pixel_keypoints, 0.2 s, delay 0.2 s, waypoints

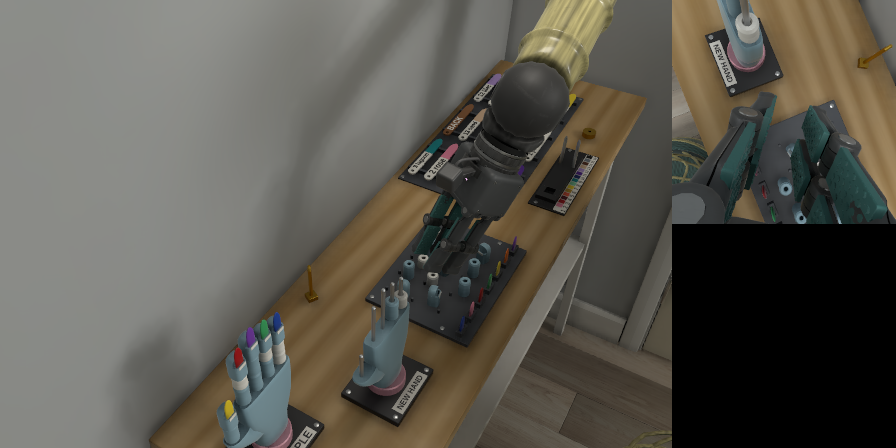R 137 37 916, -38 78 50, -33 -62 71, 25. Camera 791, -3 -74 -67

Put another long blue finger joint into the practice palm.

R666461570623567579620534578
